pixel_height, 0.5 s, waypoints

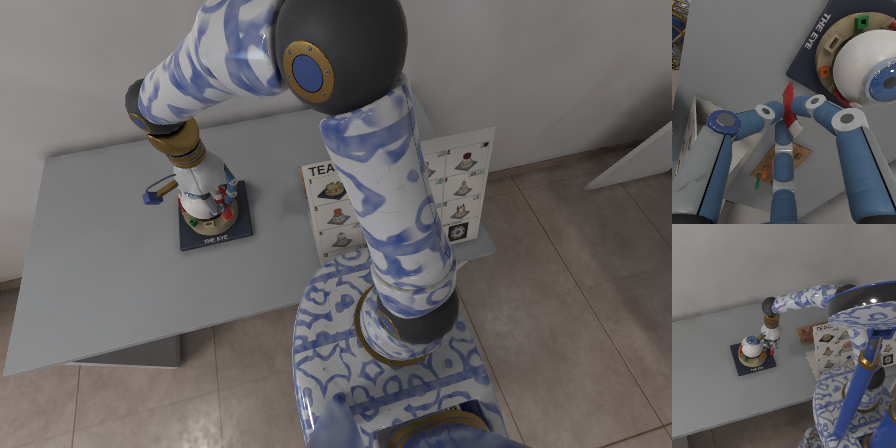R -244 566 325, 2 100 -5, -25 5 97, 12, tips 0 -9 146, 14 8 148, -15 8 149. Base. Head -15 64. Camera 762, 0 90 44, 100 0 0

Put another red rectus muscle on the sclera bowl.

R193212150500500501498t500500500i499500499m502499499 B500500500 E500500
